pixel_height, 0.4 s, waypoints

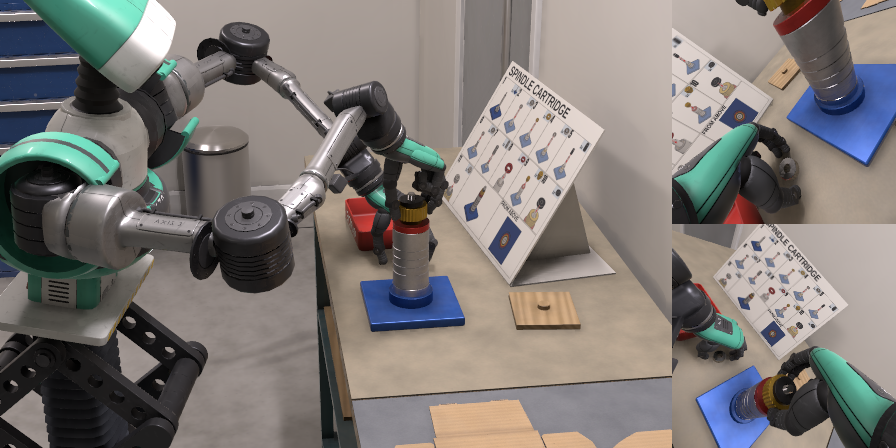R 103 697 1613, 0 100 -1, 85 1 53, 42, tips 15 17 124, 24 74 125, 6 74 125, -10 43 56, -22 41 51. L 93 857 1755, 0 100 0, -95 0 31, 48, tips 15 -15 124, 24 -78 125, 7 -78 125, -10 -40 66, -22 -39 60. Camera 875, -1 41 91, 100 2 0

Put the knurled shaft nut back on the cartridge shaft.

R411207177501487500485t501521496i499489498m500491497r500500500l501499501 L400258018t500500500i500500500m500500500r500500500l501501499
